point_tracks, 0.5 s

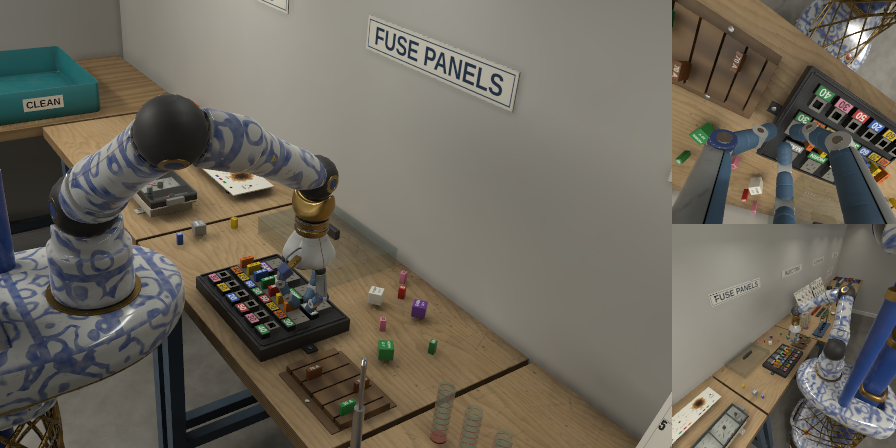R -57 139 1344, -10 86 49, -57 -46 69, 16, tips 0 -18 146, 13 8 146, -13 8 145. Base. Camera 874, 7 -88 -48
0: (308.9, 243.5, 1.284)
1: (309.1, 304.8, 1.331)
2: (298.4, 294.3, 1.356)
3: (0.000, -0.018, 0.146)
4: (0.013, 0.008, 0.146)
5: (-0.013, 0.008, 0.145)
base: (0.000, 0.000, 0.000)

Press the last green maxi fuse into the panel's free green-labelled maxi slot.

0: (334.1, 279.4, 1.195)
1: (335.0, 345.0, 1.238)
2: (321.8, 331.9, 1.267)
3: (0.000, -0.019, 0.147)
4: (0.016, 0.009, 0.146)
5: (-0.015, 0.009, 0.146)
